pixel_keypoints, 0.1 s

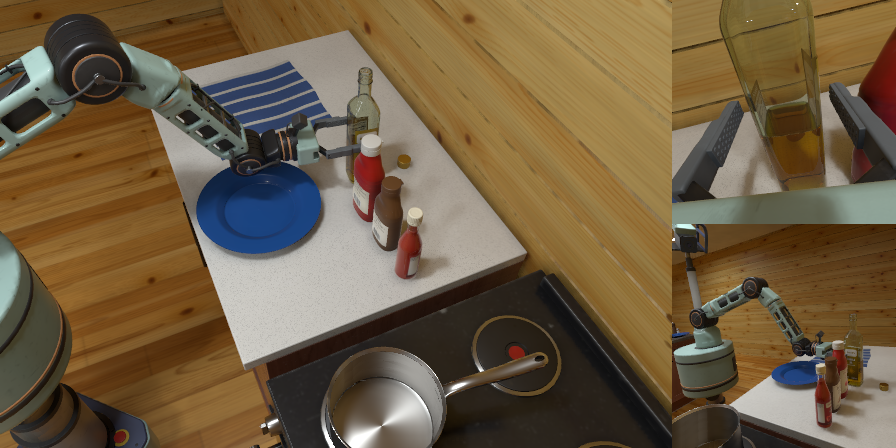R 36 -193 1197, 97 -20 16, 25 76 -60, 80. Camera 943, 0 -63 -78

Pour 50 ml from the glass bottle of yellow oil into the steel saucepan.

R474376505522340505535385505
